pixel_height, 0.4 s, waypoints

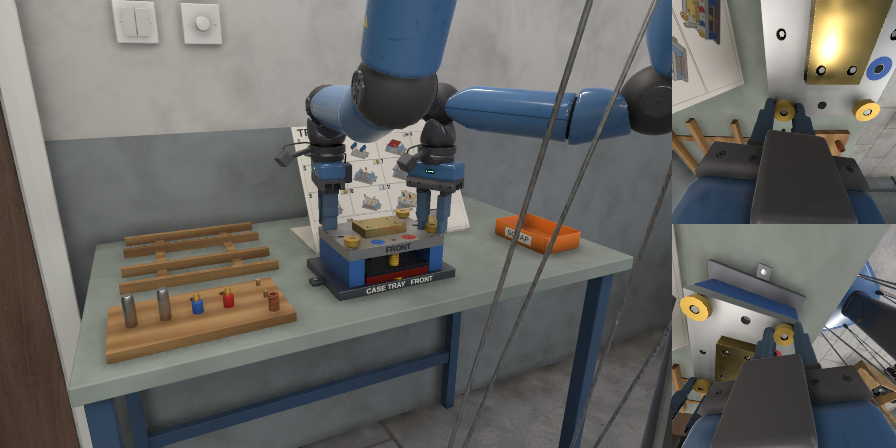R 183 278 837, 0 100 0, 81 0 -59, 28. L -19 280 871, -1 100 0, 22 0 -98, 28. Base. Camera 384, 0 31 95, 100 1 0

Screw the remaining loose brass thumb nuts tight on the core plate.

R432223106500602500490 L328220104500602500490 B500500500
